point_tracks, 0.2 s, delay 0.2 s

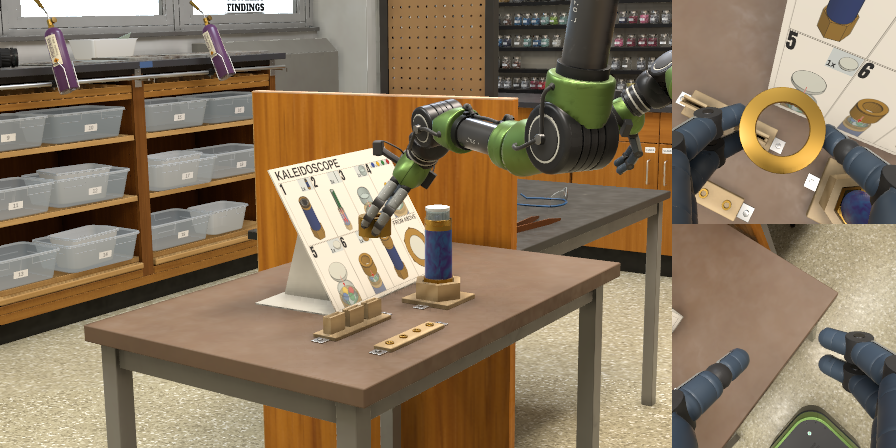R 541 -124 2163, -14 73 67, 99 8 11, 53, tips 0 -36 145, 12 34 146, -12 34 146. L 76 -6 1948, -53 79 30, 26 -19 95, 52, tips 0 34 145, 12 -35 147, -12 -35 147. Base. Camera 540, -2 -98 -19
0: (621.5, 114.2, 2.082)
1: (585.3, 159.9, 2.159)
2: (620.0, 163.1, 2.167)
3: (0.000, -0.036, 0.145)
4: (0.012, 0.034, 0.146)
5: (-0.012, 0.034, 0.146)
10: (412.9, 166.3, 1.911)
11: (381.0, 216.1, 1.981)
12: (372.0, 223.3, 1.914)
13: (0.000, 0.034, 0.145)
14: (0.012, -0.035, 0.147)
15: (-0.012, -0.035, 0.147)
base: (0.000, 0.000, 0.000)

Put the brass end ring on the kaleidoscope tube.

0: (621.7, 114.2, 2.082)
1: (585.3, 159.9, 2.159)
2: (620.2, 163.1, 2.167)
5: (-0.012, 0.035, 0.146)
10: (457.4, 132.6, 1.973)
11: (422.1, 183.0, 2.031)
12: (419.2, 187.6, 1.976)
13: (0.000, 0.017, 0.141)
14: (0.012, -0.021, 0.144)
15: (-0.012, -0.020, 0.144)
